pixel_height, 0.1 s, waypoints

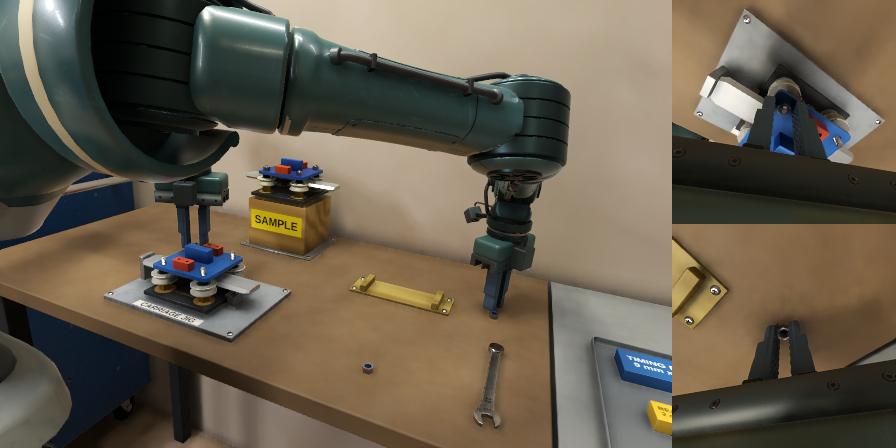R 295 351 673, 0 100 0, 80 0 60, 12. L -230 284 711, 0 100 1, 100 0 -3, 20. Base. Camera 365, 2 32 95, 100 -6 0

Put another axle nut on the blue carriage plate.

R493294026500500500488 L193234092500500500500 B499500500
